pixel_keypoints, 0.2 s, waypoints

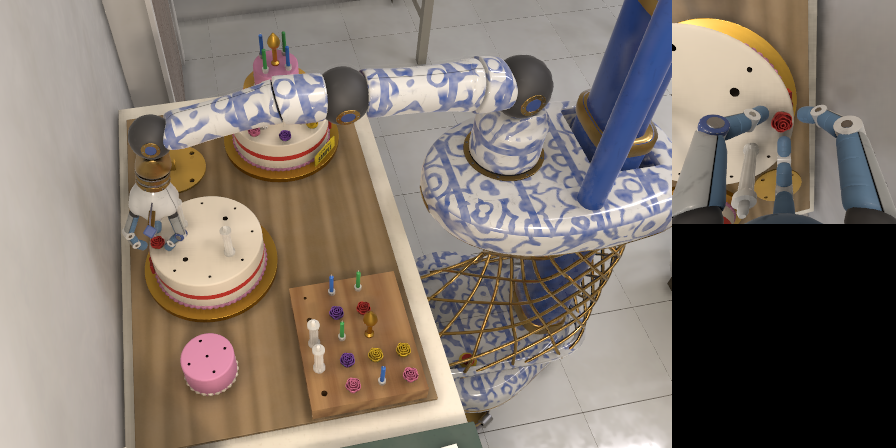R -344 27 1357, -15 68 71, -90 -39 18, 39, tips 0 -28 147, 22 13 147, -24 14 146. Base. Camera 1217, 0 -61 -79

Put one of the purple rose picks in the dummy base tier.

R317433473331511475307494475t500502500i500500500m501499500 B500500500
